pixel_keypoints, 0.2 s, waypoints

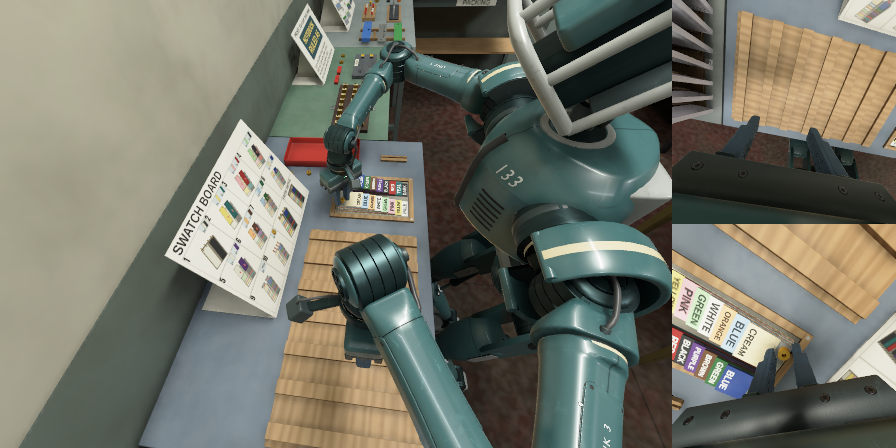R 18 -75 894, 5 61 79, -79 51 -34, 23. L 46 174 474, 6 61 79, 13 -79 60, 66. Base. Camera 1515, -5 -61 -79

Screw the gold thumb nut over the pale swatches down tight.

R504415501508453506502469496 L530619500 B500500500
